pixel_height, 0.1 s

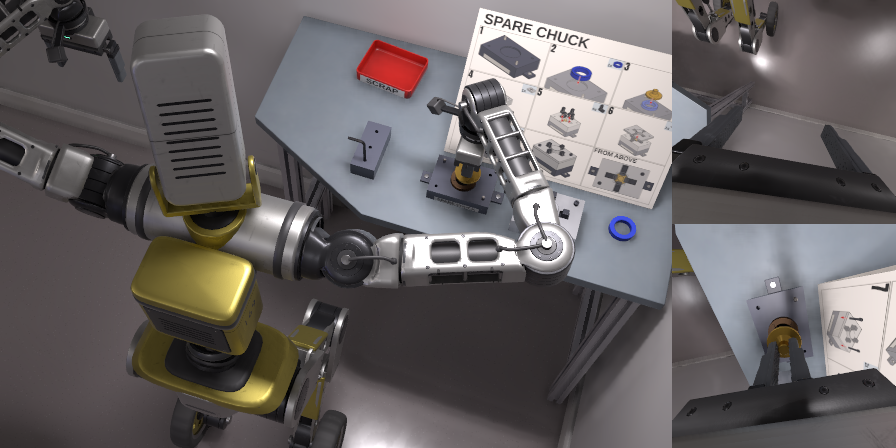R 224 1323 829, 0 100 0, 34 0 94, 15. L -476 1174 961, 0 100 0, -95 0 31, 110. Base. Camera 1408, -2 88 47, 100 2 0

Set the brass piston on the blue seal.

R489165104500500500485 L090065234 B500500500
